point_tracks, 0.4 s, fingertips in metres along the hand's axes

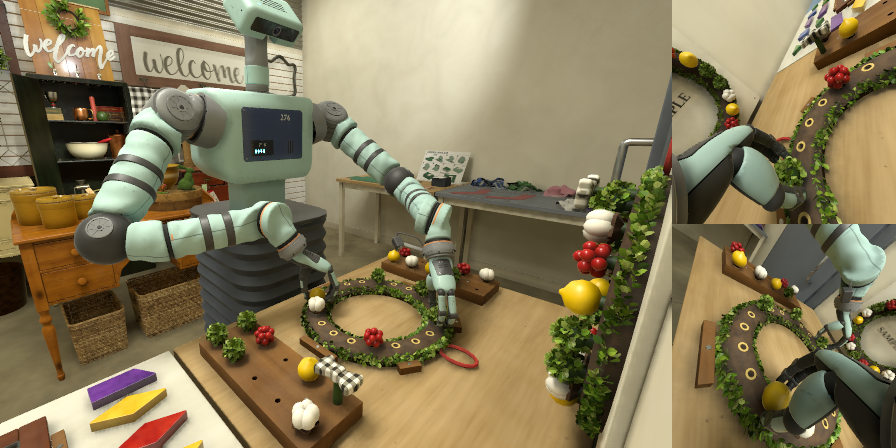R -39 160 725, 0 96 27, 100 3 -8, 34, tips 12 14 105, 18 61 105, 3 59 105. L 205 185 647, -1 96 27, -9 -27 96, 34, tips 12 -14 104, 17 -61 105, 3 -61 105. Base. Camera 396, 0 -96 -27
0: (316.9, 243.7, 0.693)
1: (305.8, 293.3, 0.727)
2: (329.4, 294.3, 0.723)
3 thumb: (0.012, 0.014, 0.105)
4 index: (0.018, 0.061, 0.105)
5 middle: (0.003, 0.059, 0.105)
10: (442.4, 259.3, 0.614)
11: (431.6, 307.6, 0.673)
12: (442.1, 322.3, 0.621)
13 thumb: (0.012, -0.014, 0.104)
14 index: (0.017, -0.061, 0.105)
15 middle: (0.003, -0.061, 0.105)
base: (0.000, 0.000, 0.000)

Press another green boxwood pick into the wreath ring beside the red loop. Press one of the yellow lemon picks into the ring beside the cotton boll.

0: (308.2, 224.9, 0.657)
1: (294.4, 277.8, 0.693)
2: (324.2, 279.1, 0.687)
3 thumb: (0.012, 0.010, 0.105)
4 index: (0.018, 0.067, 0.105)
5 middle: (0.003, 0.067, 0.105)
10: (446.8, 231.5, 0.622)
11: (434.9, 280.7, 0.686)
12: (447.6, 295.3, 0.624)
13 thumb: (0.012, -0.010, 0.104)
14 index: (0.017, -0.067, 0.105)
15 middle: (0.003, -0.067, 0.105)
